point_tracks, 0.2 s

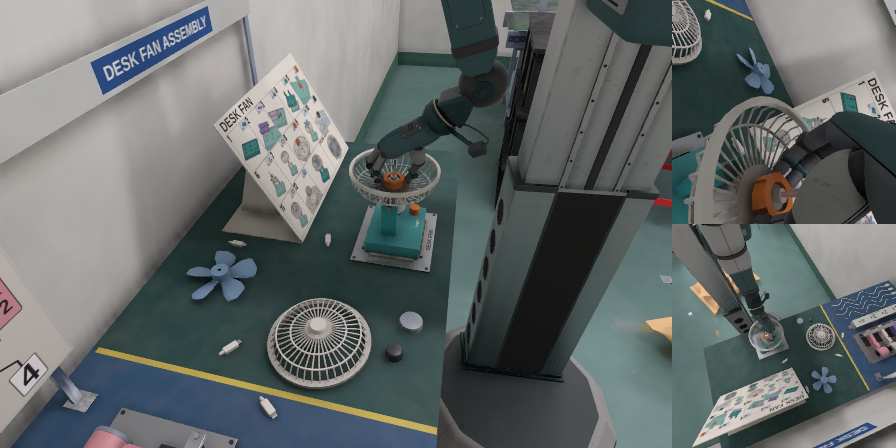R 113 -89 826, -4 58 81, -100 1 -5, 38, tips 15 20 124, 21 73 125, 4 72 126. Base. Camera 608, -4 -78 -63
0: (403.2, 130.3, 0.728)
1: (407.6, 177.1, 0.827)
2: (378.1, 177.2, 0.824)
3: (0.015, 0.020, 0.124)
4: (0.021, 0.073, 0.125)
5: (0.004, 0.072, 0.126)
base: (0.000, 0.000, 0.000)

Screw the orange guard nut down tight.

0: (399.1, 120.0, 0.749)
1: (403.1, 178.3, 0.823)
2: (382.5, 174.8, 0.831)
3: (0.016, 0.034, 0.121)
4: (0.021, 0.063, 0.123)
5: (0.004, 0.067, 0.124)
